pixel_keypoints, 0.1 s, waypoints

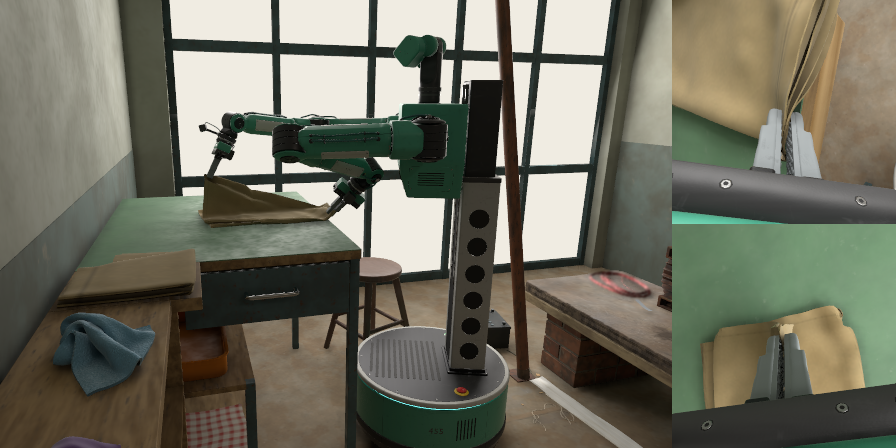R -453 -178 1778, -40 91 -2, -34 -13 93, 3. L -17 -44 1768, -66 66 35, 75 56 36, 6. Base. Camera 1225, 1 -97 -25

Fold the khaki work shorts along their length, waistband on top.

R385371483372417487371417481 L517445500496481499493478501 B500500500
